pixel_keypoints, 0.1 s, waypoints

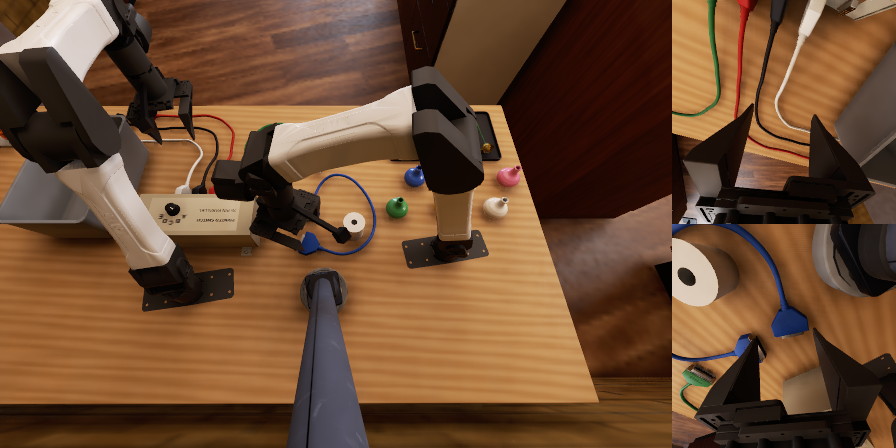R -60 22 607, 1 41 91, -38 84 -38, 72. L -380 -205 643, 3 44 90, -99 15 -4, 75. Camera 1421, 0 -40 -92

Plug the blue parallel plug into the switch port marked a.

R466479505480489504462542504
